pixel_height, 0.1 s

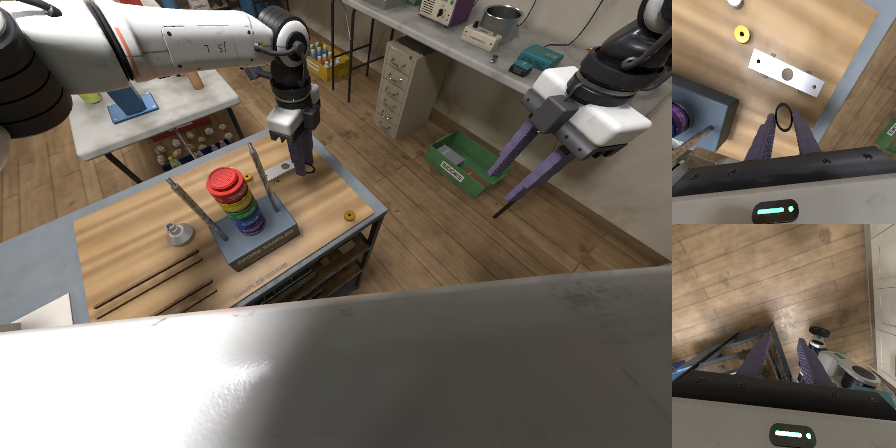R 317 324 275, 0 100 0, 18 0 -98, 50. L -78 409 403, 0 100 1, 38 -1 93, 32. Base. Head -6 60. Camera 485, 0 87 50, 100 0 0

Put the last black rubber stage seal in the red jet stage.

R505181162500500500500 L294153125499485500499 B500500500
